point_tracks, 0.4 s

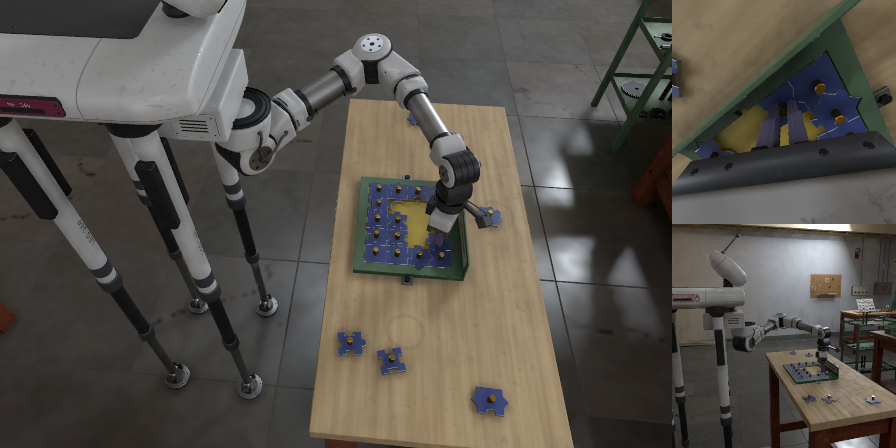R 245 32 1109, 0 62 78, -51 68 -53, 11. Base. Camera 916, 0 -62 -78
0: (448.7, 203.1, 1.015)
1: (441.8, 232.0, 1.117)
2: (436.7, 241.1, 1.100)
base: (0.000, 0.000, 0.000)

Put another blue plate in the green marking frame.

0: (448.5, 203.4, 1.015)
1: (442.9, 230.1, 1.122)
2: (435.3, 243.6, 1.097)
